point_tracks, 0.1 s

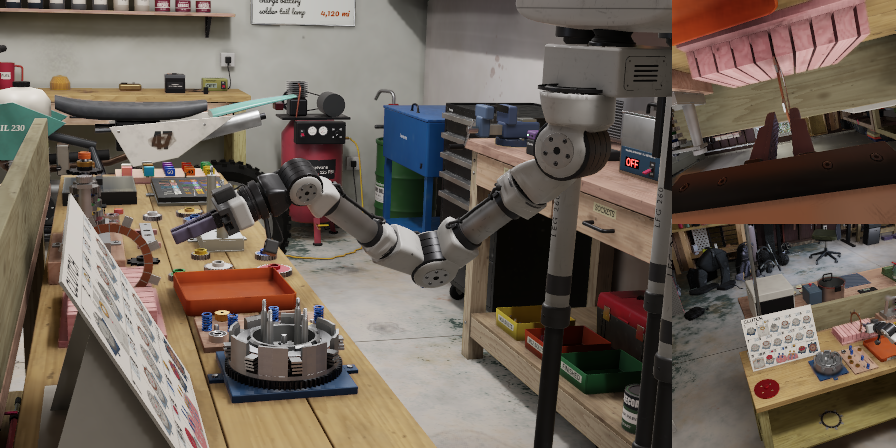R -264 17 1605, -91 40 -14, 24 22 -95, 16. Base. Camera 511, 2 -98 -22
0: (244.1, 205.0, 1.622)
1: (177.8, 230.9, 1.623)
2: (179.6, 235.8, 1.588)
base: (0.000, 0.000, 0.000)

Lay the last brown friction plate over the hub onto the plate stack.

0: (240.4, 206.9, 1.622)
1: (174.1, 232.7, 1.622)
2: (175.8, 237.6, 1.588)
